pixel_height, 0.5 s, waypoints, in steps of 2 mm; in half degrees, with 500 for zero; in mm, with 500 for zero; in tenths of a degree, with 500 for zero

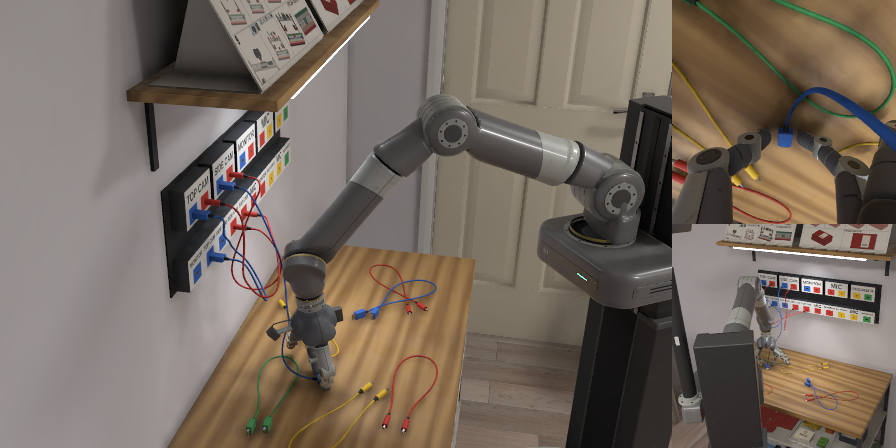R -25 1045 1456, 12 99 1, -33 3 94, 34, tips 0 -29 176, 30 125 157, 0 28 178, -30 125 157. Base. Camera 1852, 0 42 91, 100 -1 0

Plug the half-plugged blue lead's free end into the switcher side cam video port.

R320372404500500500490t500505500i500500500m500495500r500500500 B500500500
